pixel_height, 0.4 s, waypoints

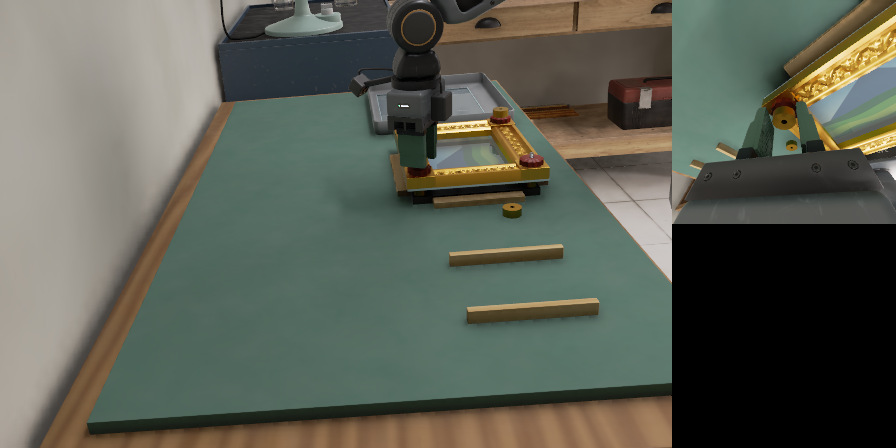R 92 358 997, 0 100 0, 46 0 89, 31. Base. Camera 448, -3 42 91, 100 8 0

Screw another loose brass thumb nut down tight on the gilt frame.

R417153090500465500469 B500500500
